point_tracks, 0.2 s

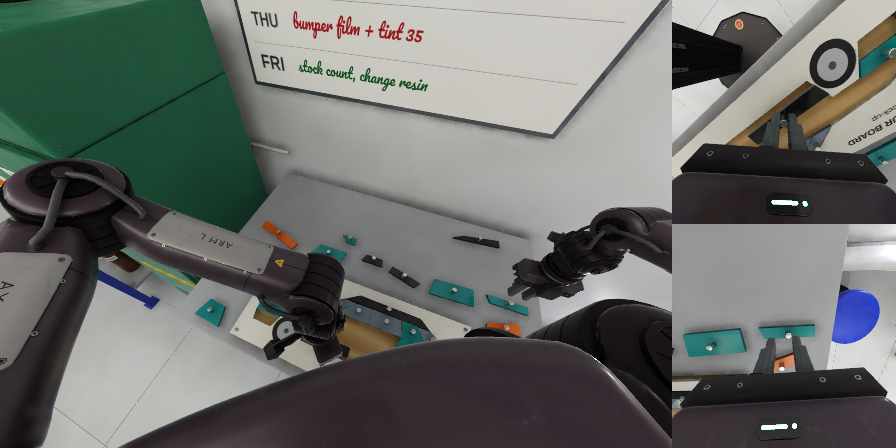R 482 182 598, 0 62 79, 94 26 -21, 23. L -31 269 526, 0 61 79, -40 -72 56, 11. Base. Camera 647, 0 -61 -79
0: (552.7, 271.9, 0.503)
1: (509.3, 289.6, 0.602)
2: (527.6, 294.9, 0.593)
10: (318.7, 326.0, 0.431)
11: (319.1, 332.7, 0.534)
12: (324.0, 346.1, 0.517)
base: (0.000, 0.000, 0.000)

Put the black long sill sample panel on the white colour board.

0: (552.8, 271.9, 0.503)
1: (509.3, 289.6, 0.602)
2: (527.6, 294.9, 0.593)
10: (318.8, 325.9, 0.431)
11: (320.0, 334.9, 0.531)
12: (323.1, 343.7, 0.520)
base: (0.000, 0.000, -0.001)
